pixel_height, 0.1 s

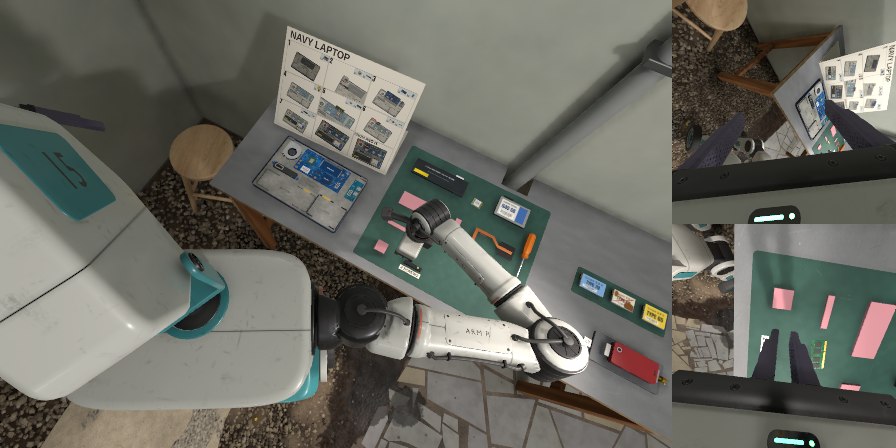R 214 881 232, 0 100 1, 50 0 87, 17. L -562 679 414, 60 74 30, 58 -66 48, 128. Base. Camera 940, 3 95 32, 100 -3 0

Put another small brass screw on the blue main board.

R415258058499500500500 L089148261500500500500
